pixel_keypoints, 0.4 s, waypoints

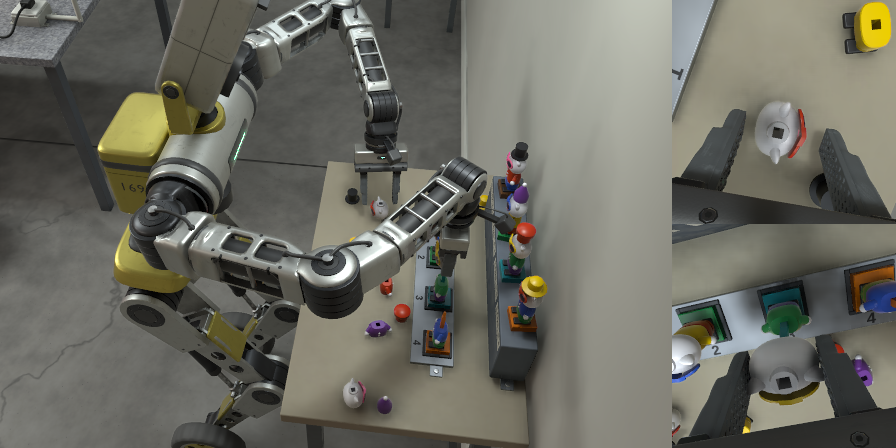R 207 64 1222, 0 65 76, -12 75 -64, 46. L 96 -57 1445, 1 87 49, -100 3 -2, 55. Base. Camera 1110, 0 -65 -76

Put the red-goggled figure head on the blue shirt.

R616501517608543514608581517 L543400517525475516558473516 B500500500
